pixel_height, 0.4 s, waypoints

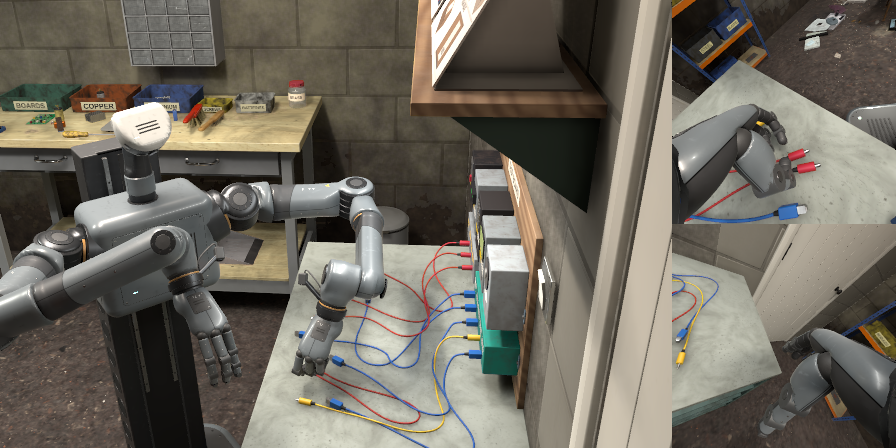R -245 801 1061, 0 100 0, 57 0 -82, 96, tips 17 -13 122, 29 106 123, 6 107 125, -18 107 121. L -80 970 1246, -3 95 32, 44 -27 86, 9, tips 17 -28 108, 26 -64 109, 6 -44 75, -13 -40 66. Base. Camera 1002, -1 45 89, 100 3 0

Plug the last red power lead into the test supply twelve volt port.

R216356201 L310368023497498502499t500500500i500500500m500500500r500500499 B500500500
